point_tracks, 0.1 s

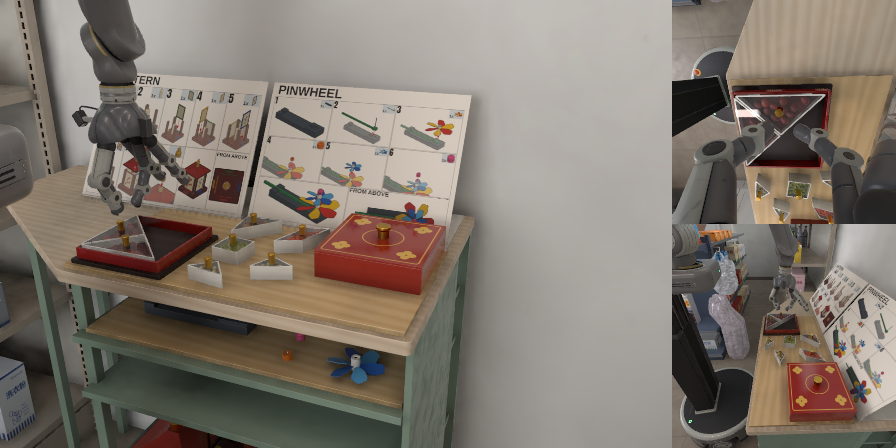R -380 -47 1122, -3 94 33, 44 -29 85, 25, tips 0 -25 176, 30 125 157, 0 23 178, -30 125 157. Camera 480, 0 -93 -37
0: (120.4, 131.9, 1.082)
1: (116.6, 200.5, 1.103)
2: (134.8, 194.3, 1.142)
3: (0.000, -0.025, 0.176)
4: (0.030, 0.125, 0.157)
5: (0.000, 0.023, 0.178)
6: (-0.030, 0.125, 0.157)

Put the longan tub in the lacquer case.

0: (143.1, 130.3, 1.091)
1: (141.9, 198.8, 1.111)
2: (154.0, 191.7, 1.152)
3: (0.000, -0.026, 0.176)
